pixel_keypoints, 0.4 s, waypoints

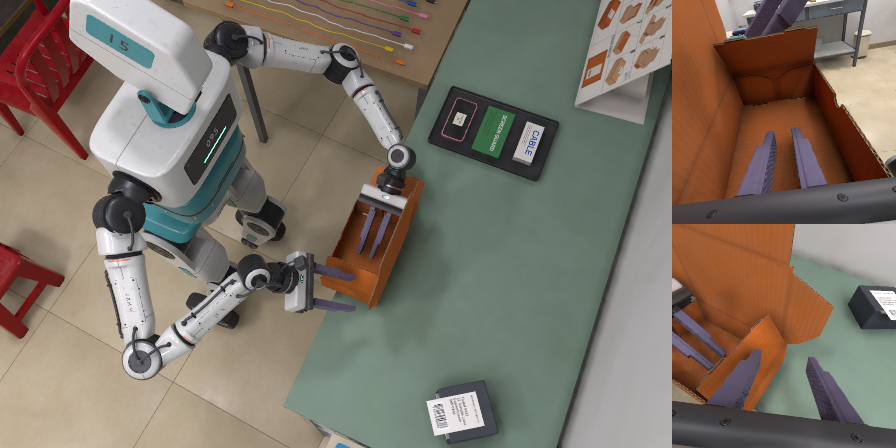R 30 163 1494, 79 23 57, 0 93 -38, 65. L 79 72 1635, -34 93 14, -91 -36 20, 23. Base. Camera 2422, -4 -38 -93

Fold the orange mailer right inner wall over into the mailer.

R484567527527569520518622520 L544478509519536507536547506 B500500500
